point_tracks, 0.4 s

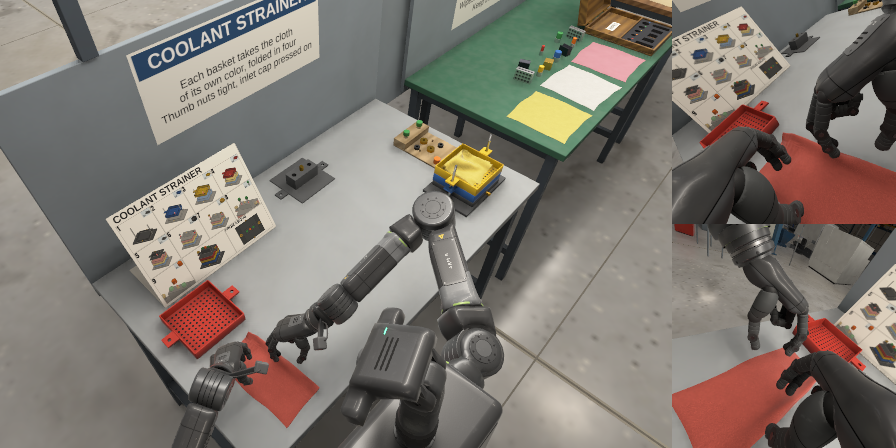R -118 330 1200, -9 82 57, -98 -17 9, 42, tips 14 19 124, 24 75 125, 6 75 125, -10 40 66, -21 39 60. L -217 352 1180, 23 56 80, 26 76 -60, 45, tips 15 -17 124, 23 -77 125, 6 -77 125, -10 -40 66, -22 -39 59. Base. Camera 1188, 0 -66 -75
0: (289.0, 322.2, 1.131)
1: (299.5, 358.6, 1.197)
2: (275.3, 353.7, 1.203)
3: (0.014, 0.019, 0.124)
4: (0.024, 0.075, 0.125)
5: (0.006, 0.075, 0.125)
6: (-0.010, 0.040, 0.066)
7: (-0.021, 0.039, 0.060)
10: (226.1, 350.5, 1.084)
11: (248.2, 380.1, 1.161)
12: (244.2, 355.2, 1.200)
13: (0.015, -0.017, 0.124)
14: (0.023, -0.077, 0.125)
15: (0.006, -0.077, 0.125)
16: (-0.010, -0.040, 0.066)
17: (-0.022, -0.039, 0.059)
base: (0.000, 0.000, 0.000)

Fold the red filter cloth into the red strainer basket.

0: (283.5, 323.5, 1.144)
1: (290.6, 361.7, 1.204)
2: (267.9, 352.9, 1.216)
3: (0.015, 0.019, 0.124)
6: (-0.010, 0.040, 0.067)
7: (-0.021, 0.039, 0.059)
10: (229.5, 364.8, 1.075)
11: (254.5, 390.2, 1.156)
12: (245.9, 366.2, 1.193)
13: (0.015, -0.018, 0.124)
15: (0.006, -0.076, 0.125)
17: (-0.022, -0.039, 0.060)
